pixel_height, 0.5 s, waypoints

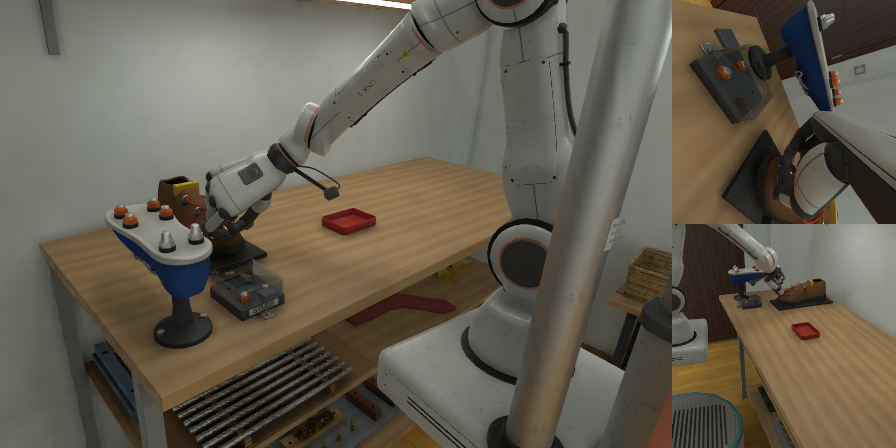R -211 385 871, -38 83 42, -73 1 -68, 0, tips 24 55 154, 27 76 156, 9 64 91, -14 60 81, -31 59 74. Base. Camera 445, 2 37 93, 100 -4 0

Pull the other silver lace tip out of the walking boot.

R225235057501500499500t502506498i501495498m500500499r499501498l501500499 B500500500
